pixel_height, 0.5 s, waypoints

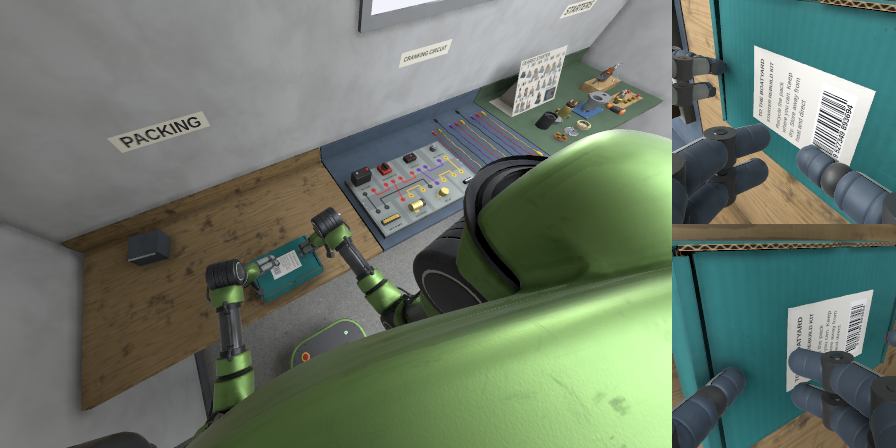R -117 804 336, -60 78 -18, -63 -60 -49, 27, tips 0 -33 150, 12 11 146, -12 11 147. L -234 789 278, 47 69 55, -64 69 -33, 16, tips 0 16 145, 12 -17 146, -12 -16 146. Base. Camera 919, 0 87 50, 100 0 0

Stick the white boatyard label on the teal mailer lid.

R311252092502498510487t500514497i500500501m500500500 L293254112485513512489t500492498i500506499m500506499 B500500500
